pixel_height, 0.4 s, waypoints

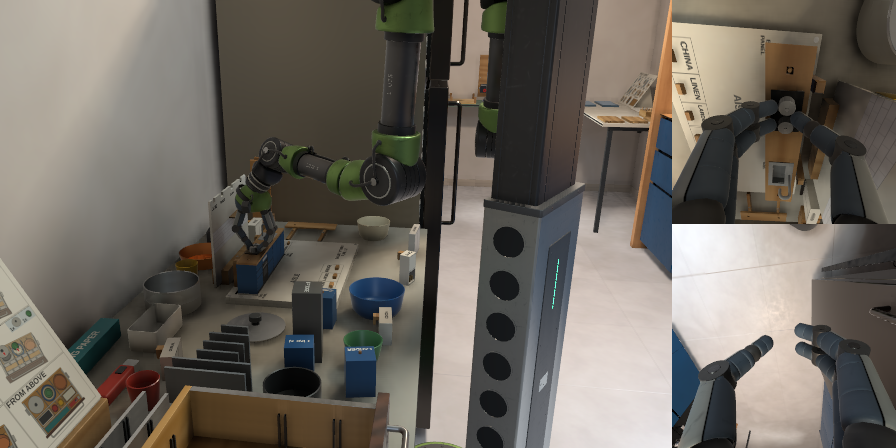R 578 490 1837, 0 100 0, -98 0 18, 23, tips 0 -21 146, 12 20 147, -12 20 147. L -203 519 1381, 1 100 -5, -98 1 19, 14, tips 0 16 144, 12 -15 146, -12 -15 146. Base. Camera 640, 0 32 95, 100 0 0

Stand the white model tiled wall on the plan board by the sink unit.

R516183150500500500501t500500500i500500500m500500500 L249202223501500500510t500506501i500495501m500496500 B500500500
